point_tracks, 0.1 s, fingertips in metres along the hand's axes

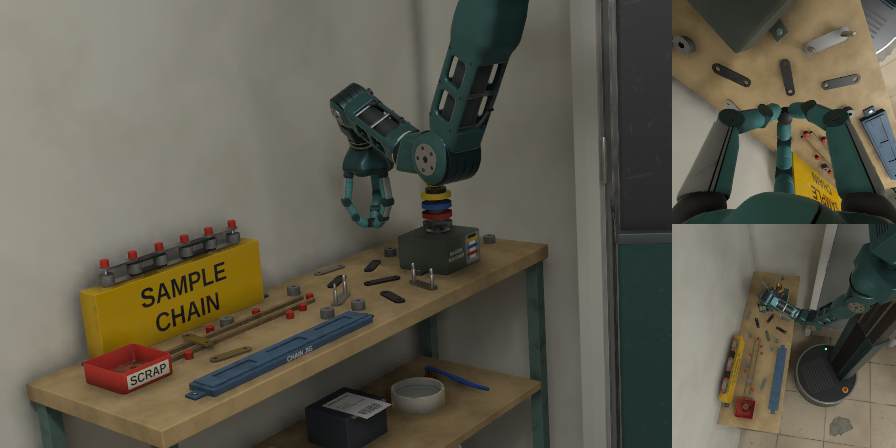R 70 -8 1947, 8 97 23, -33 25 -91, 12, tips 0 -13 151, 13 7 152, -12 7 151. Base. Camera 571, -8 -97 -23
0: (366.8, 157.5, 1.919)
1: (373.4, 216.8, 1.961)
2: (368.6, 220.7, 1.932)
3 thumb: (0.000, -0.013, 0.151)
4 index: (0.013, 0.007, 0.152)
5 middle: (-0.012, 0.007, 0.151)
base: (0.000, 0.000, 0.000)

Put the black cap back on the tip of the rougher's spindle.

0: (384.5, 136.3, 1.934)
1: (390.7, 196.3, 1.970)
2: (387.2, 198.5, 1.953)
3 thumb: (0.000, 0.000, 0.145)
4 index: (-0.004, -0.003, 0.140)
5 middle: (0.004, -0.002, 0.141)
